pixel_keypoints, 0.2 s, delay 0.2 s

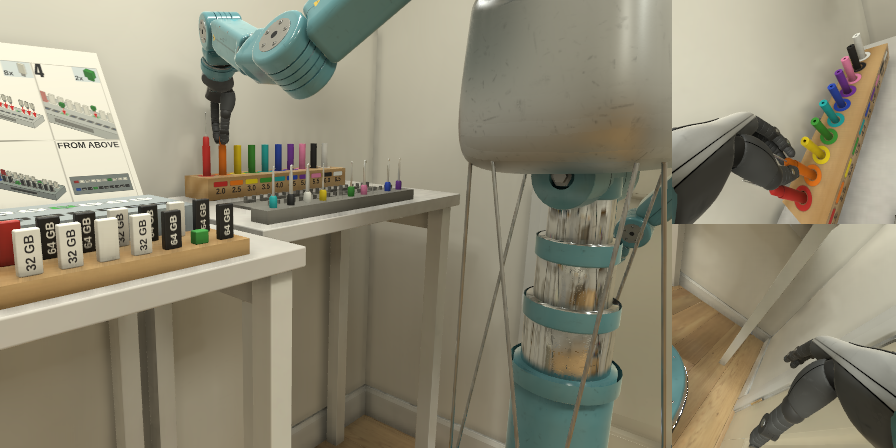R 524 182 1166, -3 98 20, -61 -17 78, 96, tips 15 -12 123, 21 106 124, 4 106 125. L -235 -181 1083, -3 98 22, 36 21 -91, 11, tips 15 -34 124, 24 -60 125, 6 -59 125. Base. Camera 962, 2 -98 -19

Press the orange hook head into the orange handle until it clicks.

R738542500t500500500i500500500 L385277499388367504385366495t501493498i499503499m500503499 B500500500
